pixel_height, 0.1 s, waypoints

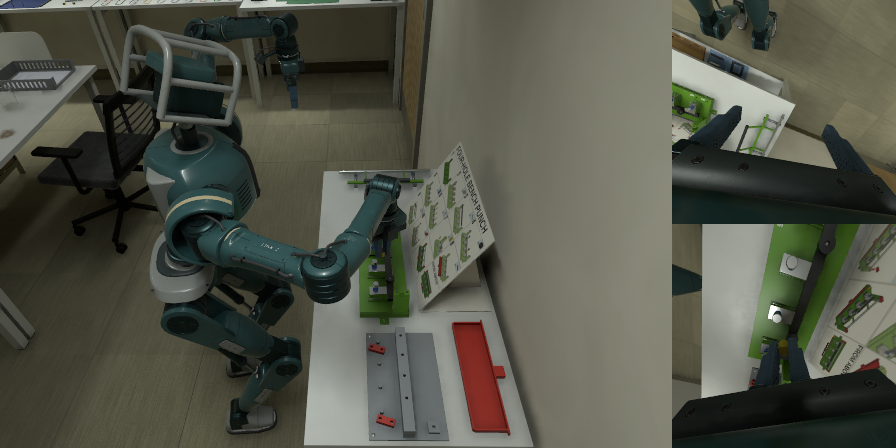R 86 866 843, 0 100 0, 88 0 48, 13. L -162 651 1318, 0 100 0, -19 0 98, 110. Base. Camera 1007, -3 67 74, 100 4 0

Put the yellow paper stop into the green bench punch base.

R376238138500499501495 L291094356 B500500500
